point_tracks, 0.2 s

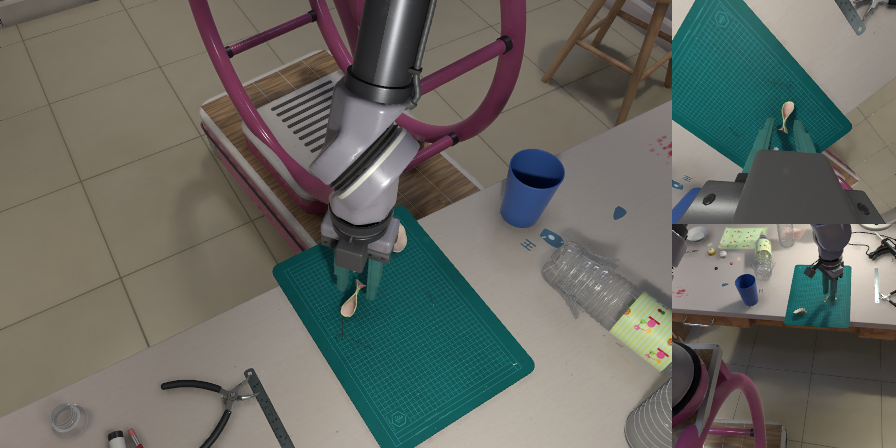R 27 79 782, 0 59 81, -94 -27 20, 28. Camera 1464, 0 -59 -81
0: (359.0, 229.9, 0.685)
1: (374.2, 289.8, 0.777)
2: (338.8, 279.1, 0.787)

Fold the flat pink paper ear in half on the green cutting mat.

0: (356.5, 227.5, 0.684)
1: (370.5, 287.2, 0.776)
2: (338.0, 277.4, 0.785)
